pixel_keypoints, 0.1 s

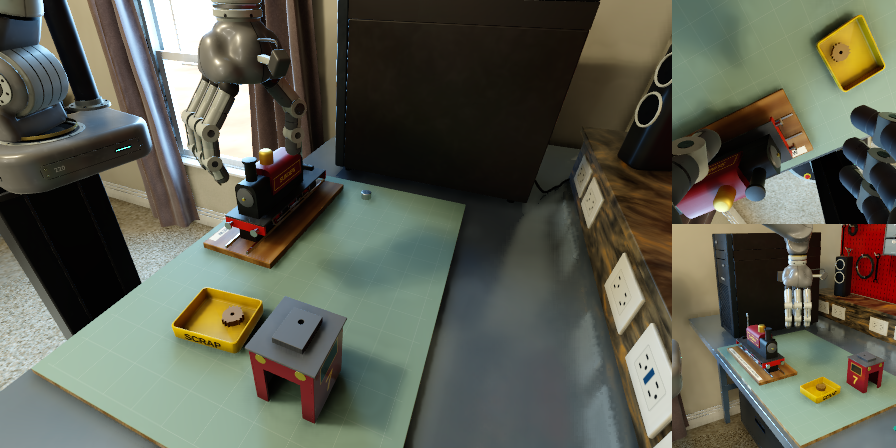R -125 -111 539, -2 83 56, -80 32 -50, 108, tips 0 -68 176, 30 65 178, 0 63 178, -30 65 178. Base. Camera 456, 2 -83 -55

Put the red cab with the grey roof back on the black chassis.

R413281440450393469390436422t500505500i500497500m500497500r500497500 B500500500
